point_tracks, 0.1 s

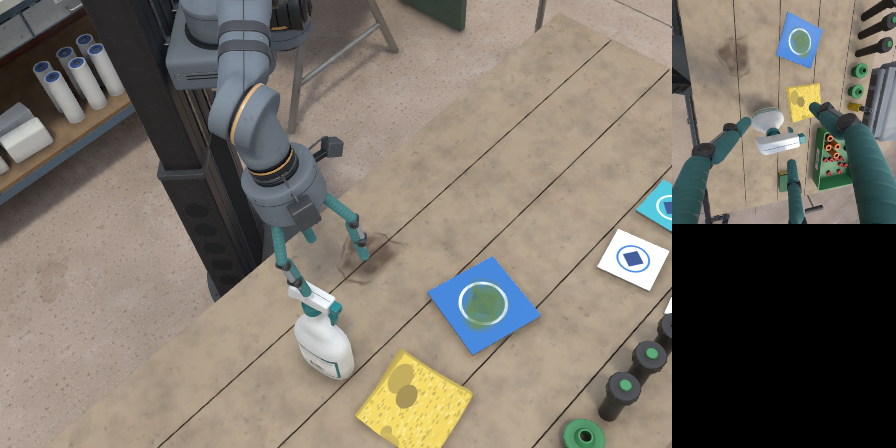R -15 53 1038, 32 63 71, 95 -17 -27, 100. Base. Camera 1190, -10 -56 -83
0: (296.5, 206.8, 0.953)
1: (287.7, 264.7, 1.055)
2: (363.9, 252.5, 1.022)
base: (0.000, 0.000, 0.000)

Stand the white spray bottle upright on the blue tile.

0: (279.0, 214.5, 0.950)
1: (272.2, 271.7, 1.053)
2: (347.6, 263.7, 1.014)
